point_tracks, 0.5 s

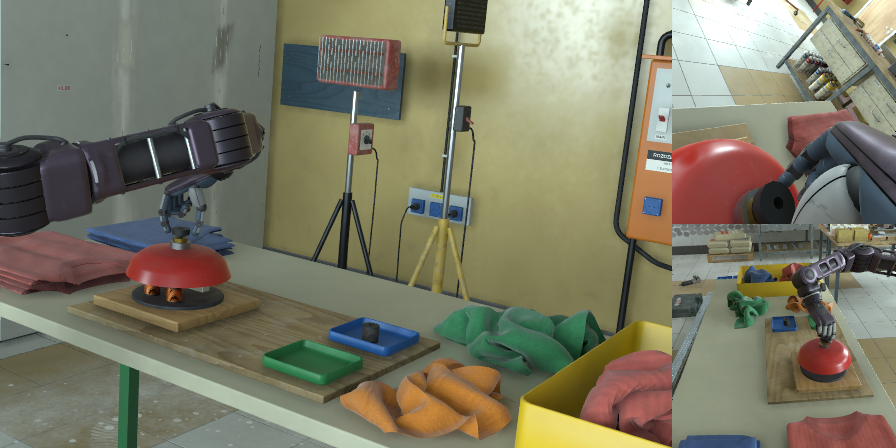R -273 8 1586, -8 98 20, -99 -9 6, 22, tips 12 15 104, 12 63 105, 6 36 62, -8 34 56, -18 33 50. Base. Camera 505, 7 -98 -20
0: (183.4, 160.1, 1.561)
1: (192.2, 228.5, 1.584)
2: (168.8, 226.3, 1.587)
3: (0.012, 0.015, 0.104)
4: (0.012, 0.063, 0.105)
5: (0.006, 0.036, 0.062)
6: (-0.008, 0.034, 0.056)
7: (-0.018, 0.033, 0.050)
base: (0.000, 0.000, 0.000)

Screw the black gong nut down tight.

0: (183.5, 160.2, 1.561)
1: (189.3, 228.5, 1.582)
2: (171.5, 226.4, 1.587)
3: (0.013, 0.021, 0.105)
4: (0.013, 0.057, 0.105)
